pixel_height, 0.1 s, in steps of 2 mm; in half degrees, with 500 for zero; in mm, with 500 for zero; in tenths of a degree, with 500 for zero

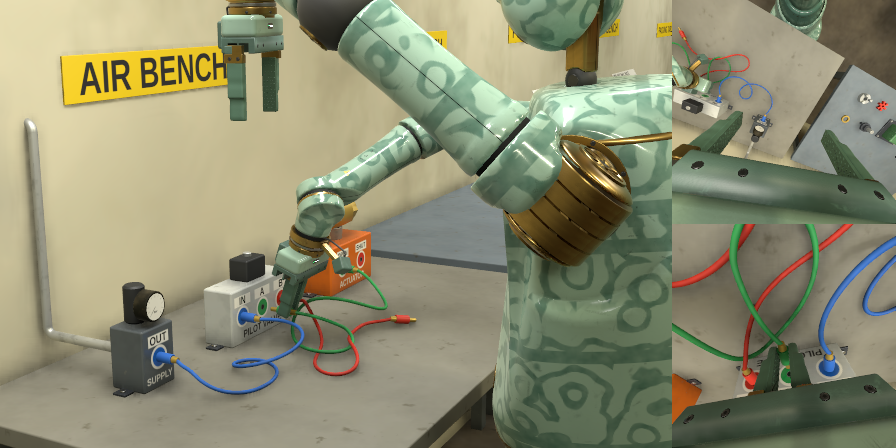R -90 517 1664, -29 94 18, -49 2 -87, 14. L -110 130 1324, 0 100 0, -28 0 -96, 110. Base. Camera 1434, 0 22 98, 100 1 0

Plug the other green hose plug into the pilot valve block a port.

R287307458500500500486 L254106652 B500500500
